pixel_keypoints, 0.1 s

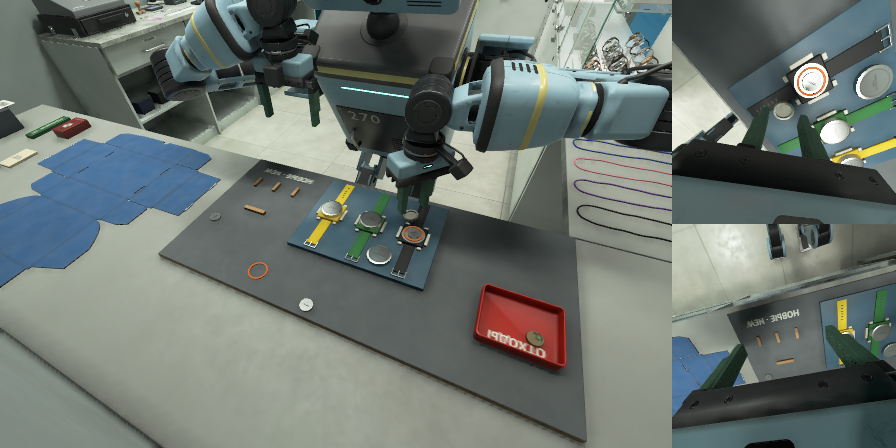R -98 -239 681, 5 70 71, 89 29 -35, 110. L 157 -41 630, 5 70 71, -93 29 -22, 40. Base. Camera 493, -5 -70 -71

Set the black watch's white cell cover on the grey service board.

R445248500 L581395509561476507587464504 B500500500
